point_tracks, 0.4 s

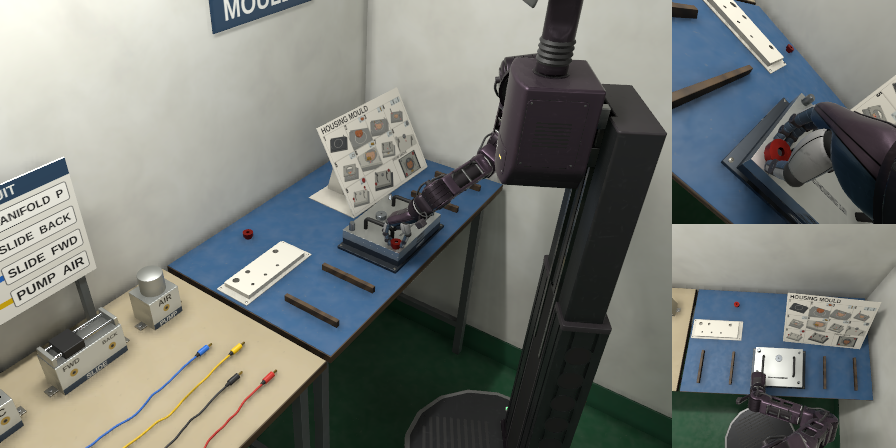R 167 50 1677, 0 82 57, -87 -28 41, 22, tips 15 22 104, 21 57 105, 7 57 105, -9 36 47, -18 35 43. Base. Camera 1070, 0 -82 -57
0: (398.1, 204.6, 1.608)
1: (402.6, 243.4, 1.668)
2: (388.8, 238.9, 1.685)
3: (0.015, 0.022, 0.104)
4: (0.021, 0.057, 0.105)
5: (0.007, 0.057, 0.105)
6: (-0.009, 0.036, 0.047)
7: (-0.018, 0.035, 0.043)
base: (0.000, 0.000, 0.000)

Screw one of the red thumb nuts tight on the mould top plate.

0: (397.6, 204.7, 1.608)
1: (401.9, 243.4, 1.668)
2: (388.4, 239.0, 1.685)
3: (0.015, 0.020, 0.104)
4: (0.021, 0.059, 0.105)
5: (0.007, 0.059, 0.105)
